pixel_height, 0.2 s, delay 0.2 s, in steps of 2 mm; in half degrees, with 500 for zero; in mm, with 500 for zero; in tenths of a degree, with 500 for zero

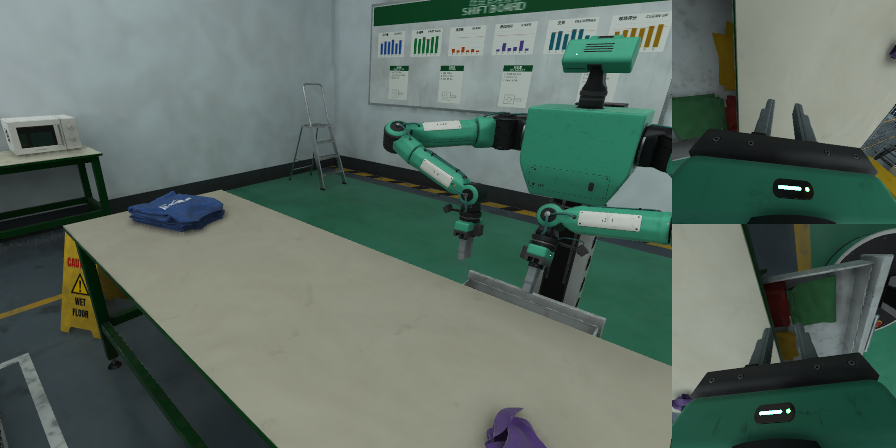R 435 577 1162, -4 99 -13, 69 12 71, 33. L 540 565 929, -30 90 -31, -62 -43 -65, 27. Base. Camera 1459, 0 37 93, 100 0 0

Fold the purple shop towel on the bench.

R462253447503500498504 L534306448491500510503 B500500500
